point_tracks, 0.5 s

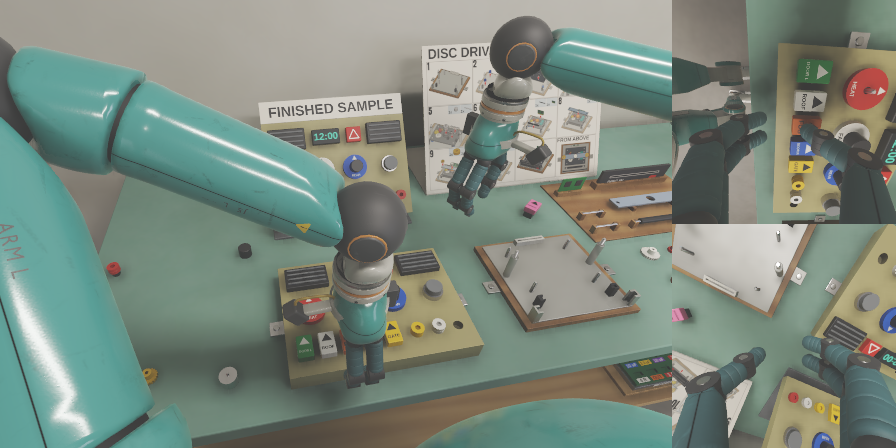R 227 -44 642, -1 74 67, -75 44 -50, 40, tips 0 -29 145, 12 28 146, -12 28 146. L 23 166 509, -2 72 70, -19 -68 70, 36, tips 0 26 144, 12 -27 147, -12 -27 146. Base. Camera 1319, 1 -74 -67
0: (493.6, 130.4, 0.561)
1: (483.3, 189.0, 0.657)
2: (462.5, 203.7, 0.627)
3: (0.000, -0.029, 0.145)
4: (0.012, 0.028, 0.146)
5: (-0.012, 0.028, 0.146)
10: (358.2, 296.3, 0.426)
11: (348.3, 331.5, 0.529)
12: (358.0, 370.6, 0.490)
13: (0.000, 0.026, 0.144)
14: (0.012, -0.027, 0.147)
15: (-0.012, -0.027, 0.146)
base: (0.000, 0.000, 0.000)

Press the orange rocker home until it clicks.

0: (493.3, 130.1, 0.562)
1: (483.0, 188.7, 0.657)
2: (462.3, 203.3, 0.627)
10: (349.1, 283.2, 0.419)
11: (340.7, 320.8, 0.523)
12: (351.1, 363.6, 0.479)
13: (0.000, 0.032, 0.148)
14: (0.012, -0.026, 0.147)
